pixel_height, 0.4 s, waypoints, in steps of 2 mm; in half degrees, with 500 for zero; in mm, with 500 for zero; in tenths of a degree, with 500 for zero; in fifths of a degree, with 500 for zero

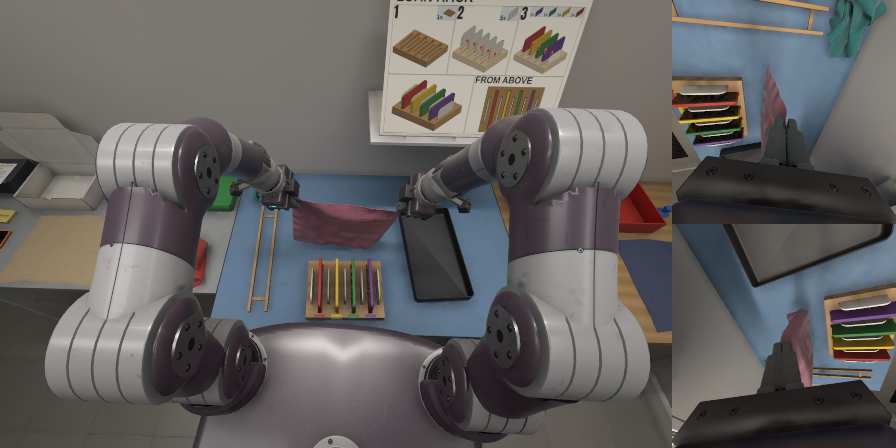R 171 614 445, -21 91 35, -13 33 -94, 1. L -110 619 465, 24 93 28, 8 -30 95, 6. Base. Head 5 57. Camera 1676, 0 84 54, 100 0 0

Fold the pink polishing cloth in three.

R406213519501509498499 L300208515498500498496 B500500500 E501500
